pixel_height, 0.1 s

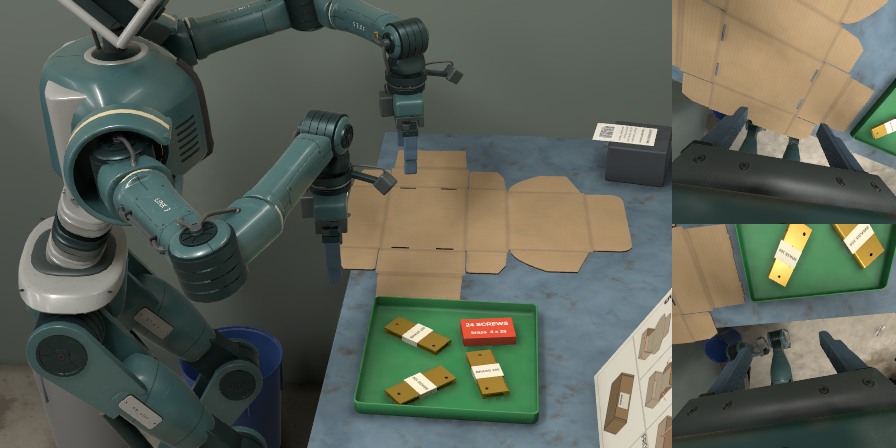R -36 901 1444, 2 100 2, -1 2 -100, 94. L 88 875 1728, 0 100 0, 6 0 -100, 97. Base. Camera 1040, -2 51 86, 100 4 0

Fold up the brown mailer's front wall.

R335232143506532494471 L412146164500507498470 B500500500
